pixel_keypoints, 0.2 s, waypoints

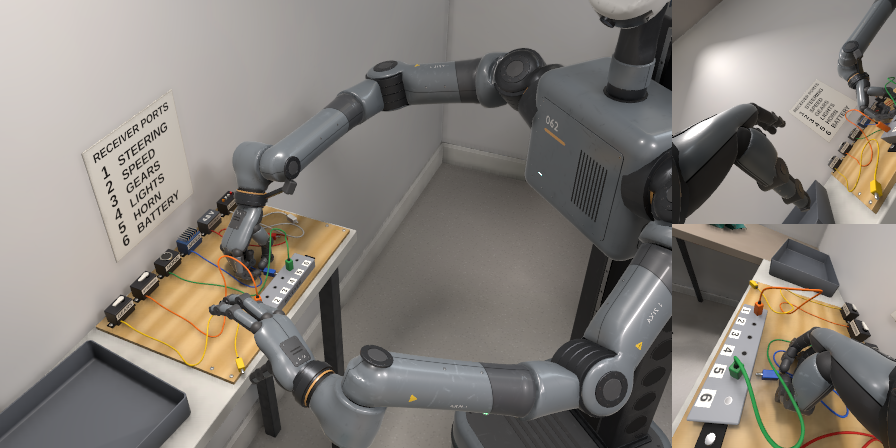R -150 96 1383, 33 80 50, -67 57 -47, 0, tips 17 37 108, 25 56 109, 6 44 75, -13 41 67. L -135 173 1043, -72 15 67, 28 96 9, 96, tips 17 13 122, 29 -106 123, 6 -107 125, -18 -107 121. Camera 929, -5 -78 -62

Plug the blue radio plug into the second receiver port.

R399500501427566501420576501t500502500i500495500m500500500r500500500 L464667500
